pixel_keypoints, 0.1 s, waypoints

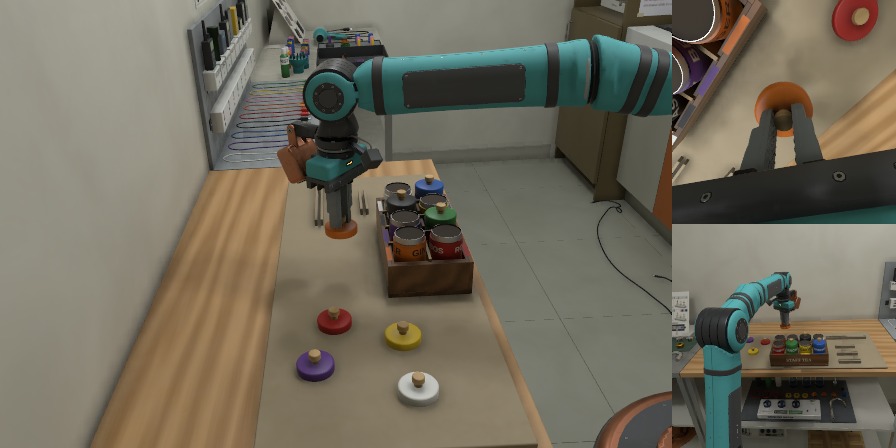R 8 -10 1036, 5 88 47, -60 40 -69, 16. Camera 1466, -5 -88 -47

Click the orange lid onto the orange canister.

R542383484546478479540486490
